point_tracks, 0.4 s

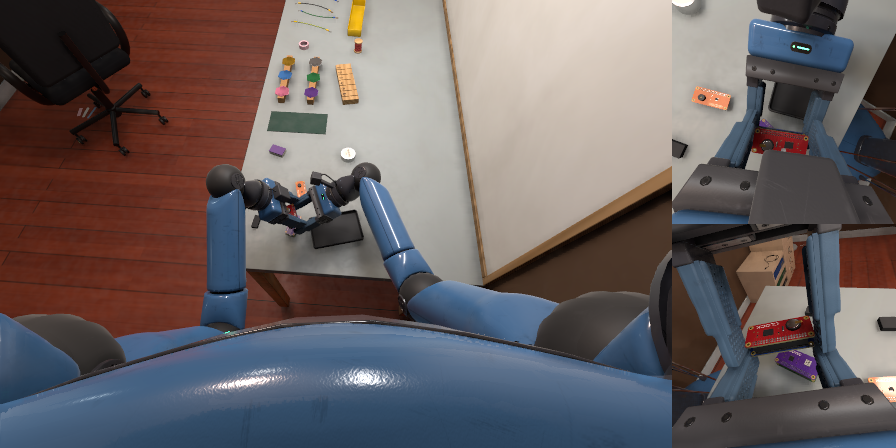R -109 -15 812, -82 45 35, -29 -86 43, 64. L -105 -33 780, 53 23 82, 29 86 -42, 64. Camera 1585, 0 -43 -90
0: (331.0, 196.7, 0.770)
1: (299.2, 230.9, 0.794)
2: (292.1, 205.1, 0.830)
10: (262.3, 197.2, 0.681)
11: (299.2, 224.4, 0.762)
12: (291.8, 197.7, 0.797)

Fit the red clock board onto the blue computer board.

0: (331.4, 194.8, 0.763)
1: (298.2, 227.0, 0.789)
2: (292.1, 205.3, 0.818)
10: (264.9, 200.7, 0.696)
11: (299.8, 224.7, 0.780)
12: (293.6, 202.9, 0.809)
